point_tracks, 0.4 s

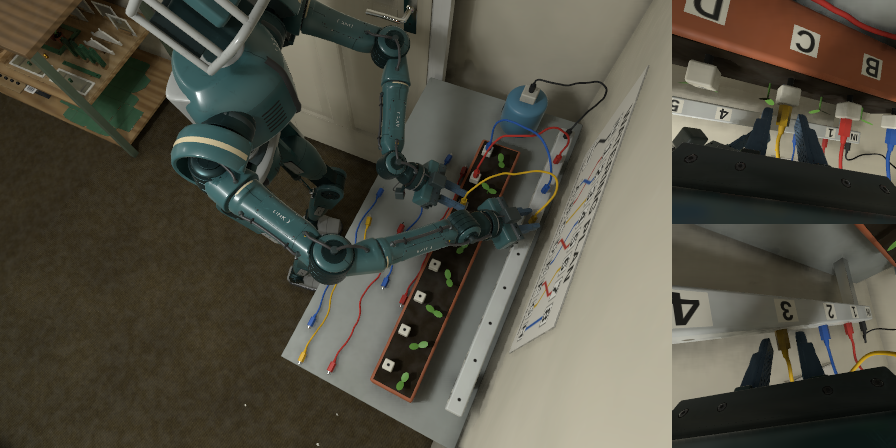R 457 -11 1091, 89 -9 45, -29 -87 40, 30. L 319 -62 1181, 88 39 26, 30 -90 31, 29. Base. Camera 2026, -13 -38 -92
0: (491.4, 222.9, 1.036)
1: (533.4, 227.6, 1.081)
2: (523.8, 209.4, 1.101)
10: (420.5, 179.5, 1.150)
11: (461.9, 190.5, 1.189)
12: (457.7, 207.3, 1.174)
base: (0.000, 0.000, 0.000)

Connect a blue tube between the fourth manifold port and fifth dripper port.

0: (489.5, 223.4, 1.032)
1: (531.8, 228.3, 1.077)
2: (522.0, 209.8, 1.097)
10: (419.1, 178.6, 1.149)
11: (460.6, 189.3, 1.188)
12: (456.2, 206.7, 1.172)
